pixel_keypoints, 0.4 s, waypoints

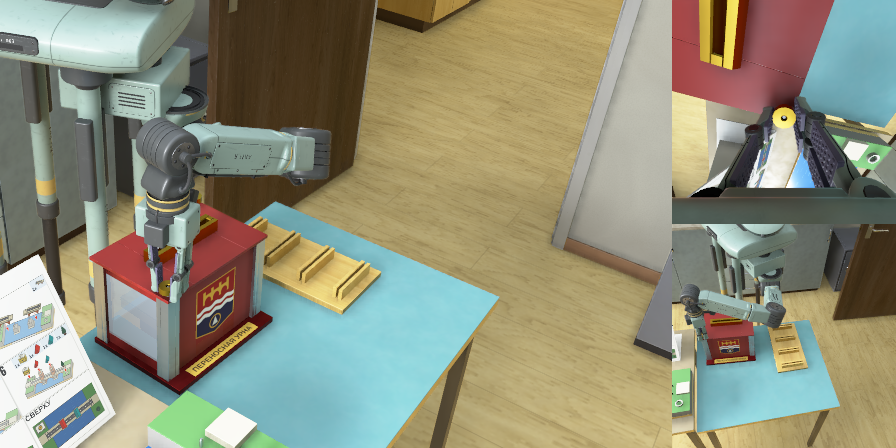R -268 94 1308, -11 83 54, 95 25 -20, 26. Base. Camera 1795, 11 -83 -54

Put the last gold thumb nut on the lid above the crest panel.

R332493500328583500337591501
